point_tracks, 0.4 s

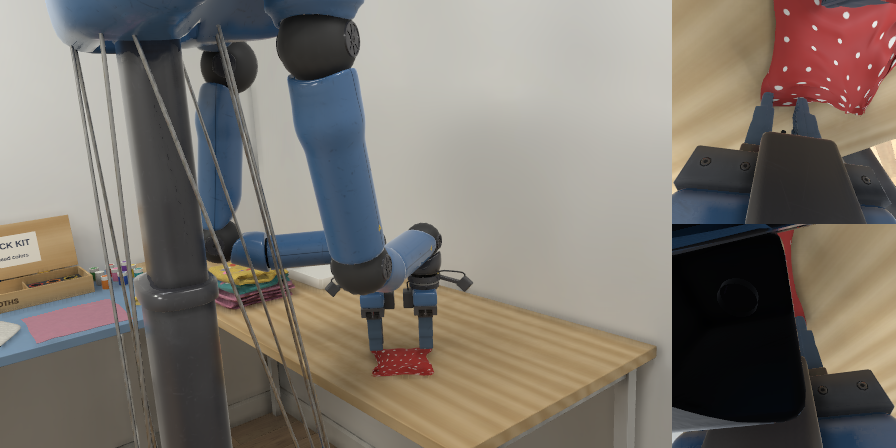R 196 253 1360, 6 98 20, 11 -20 97, 24. L 89 259 1371, 9 98 20, -11 20 -97, 25. Base. Camera 1368, -7 -98 -20
0: (423.3, 286.2, 1.336)
1: (425.3, 342.8, 1.338)
2: (424.6, 335.0, 1.381)
10: (371.3, 288.6, 1.348)
11: (375.0, 344.8, 1.349)
12: (375.9, 336.8, 1.393)
base: (0.000, 0.000, 0.000)

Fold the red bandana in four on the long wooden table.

0: (422.9, 287.3, 1.338)
1: (424.8, 343.9, 1.340)
2: (424.2, 336.1, 1.383)
10: (371.3, 289.3, 1.349)
11: (375.1, 345.1, 1.352)
12: (375.9, 337.7, 1.393)
